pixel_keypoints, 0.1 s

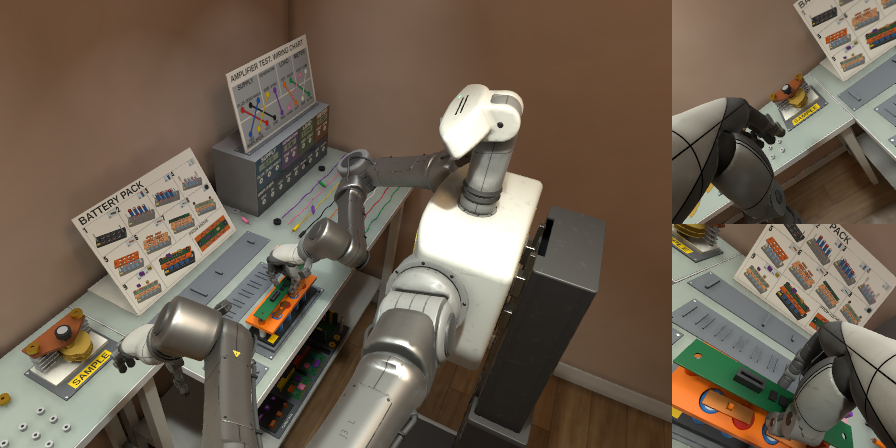R -137 157 1247, -9 77 63, -86 -38 34, 19, tips 14 25 134, 17 70 136, 7 49 67, -12 47 60. L -316 265 874, -6 78 62, 89 33 -33, 104, tips 9 10 133, 25 -112 135, 7 -113 135, -11 -113 131. Base. Camera 1013, 5 -78 -62

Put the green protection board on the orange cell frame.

R447538500450592502442587498t501513498i502488497m500499501r500500500 L312653500 B500500500
